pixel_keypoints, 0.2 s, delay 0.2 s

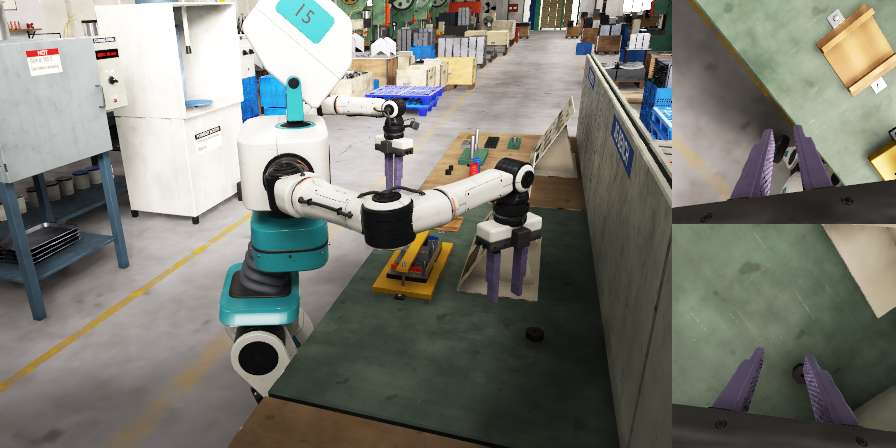R 355 144 1162, 6 92 39, 91 -21 37, 52. L 190 -123 1823, 3 93 36, 64 26 -72, 26. Base. Camera 668, -3 -93 -36

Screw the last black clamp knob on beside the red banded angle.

R702555495684640490709626494 L556390500561445500551441500 B500500500
